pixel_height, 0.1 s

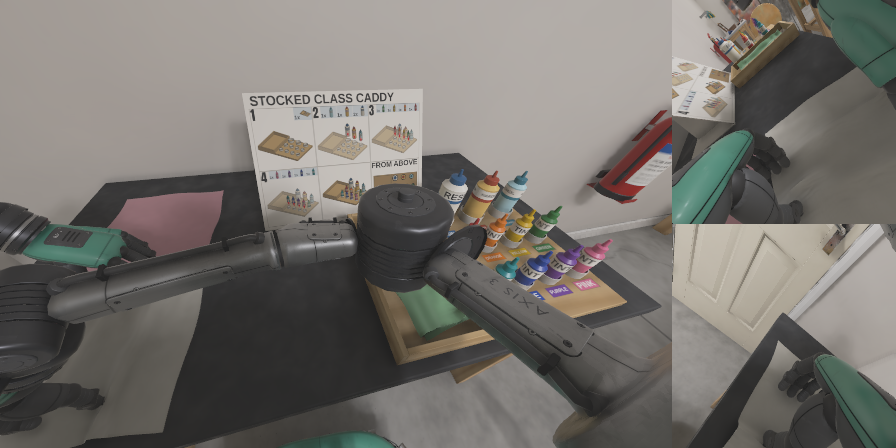R -337 378 42, 0 100 2, -97 1 -23, 49, tips 15 13 125, 21 77 125, 4 76 125, -12 77 122, -28 79 109. L -370 377 218, 1 100 1, -97 1 -22, 41, tips 15 -19 124, 21 -76 125, 4 -75 125, -13 -76 121, -28 -77 109. Base. Head -9 31. Camera 399, 2 69 72, 100 -3 0

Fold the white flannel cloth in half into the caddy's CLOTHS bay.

R057408026500500500499t500502499i500501500m500502500r500501500l500502500 L124283027500500500506t500503500i500497500m500498500r500498500l500498500 B500500500
